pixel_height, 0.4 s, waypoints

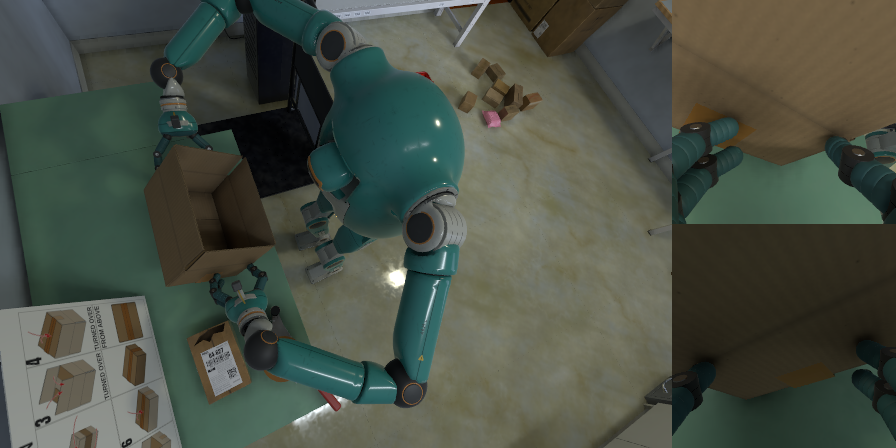R -232 800 411, 21 53 -82, -94 -12 -32, 101, tips 0 -59 145, 12 60 147, -12 58 146. L -82 805 141, -34 62 71, 90 0 43, 61, tips 0 39 146, 12 -41 147, -12 -38 147. Base. Camera 931, 19 92 33, 98 -21 0

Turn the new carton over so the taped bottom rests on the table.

R190176107518498458497t500500500i500493502m500499501 L235272102500503501499t500500500i500504501m500500500 B501499500
